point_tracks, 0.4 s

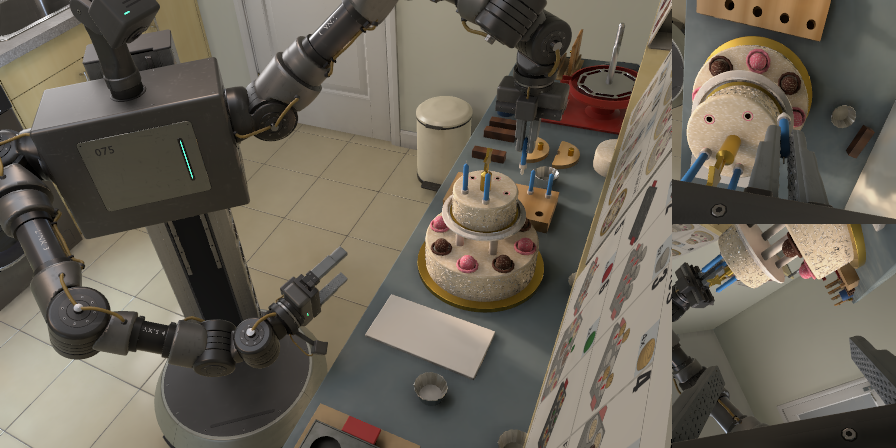R 7 83 1109, 71 -62 32, 2 47 88, 110. L 347 -145 1063, 11 74 66, 88 24 -41, 8. Base. Camera 1758, -10 -74 -66
0: (292.4, 309.0, 1.071)
1: (338.4, 252.3, 1.052)
2: (339.1, 279.8, 1.167)
10: (532.4, 84.3, 0.983)
11: (532.7, 144.8, 1.057)
12: (517.0, 141.9, 1.069)
base: (0.000, 0.000, 0.000)

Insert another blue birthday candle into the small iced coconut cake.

0: (292.1, 309.0, 1.071)
1: (338.2, 252.3, 1.052)
2: (338.9, 279.8, 1.167)
10: (516.5, 93.2, 0.949)
11: (515.5, 154.9, 1.024)
12: (504.0, 152.7, 1.032)
